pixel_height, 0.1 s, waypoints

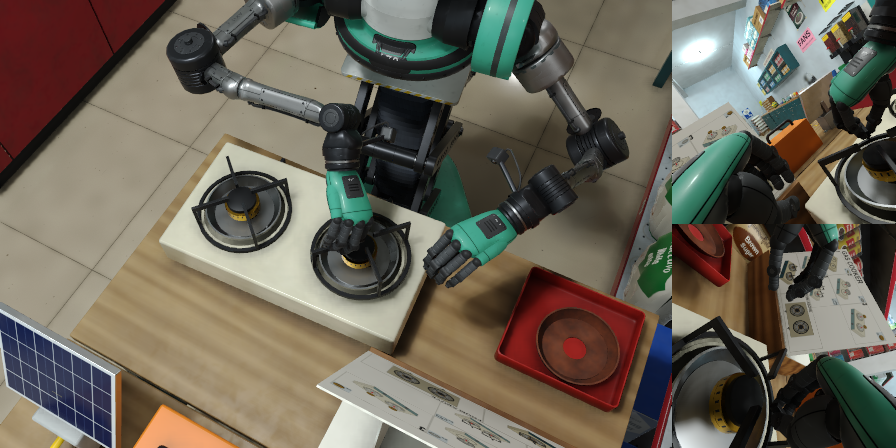R -20 987 542, -31 90 -32, 46 -16 -88, 0, tips 16 40 123, 21 55 126, 5 55 125, -12 50 121, -27 52 110. L 138 949 474, -51 83 -23, 69 56 46, 14, tips 15 -32 124, 21 -61 125, 4 -61 126, -12 -62 121, -28 -64 109. Base. Camera 1150, -3 86 51, 100 3 0

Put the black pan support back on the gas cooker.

R342242157500501500500t502537479i497472484m500486492r500499500l500501500 L436264201500500500501t500500500i500499500m500501499r500500500l500500500 B500500500
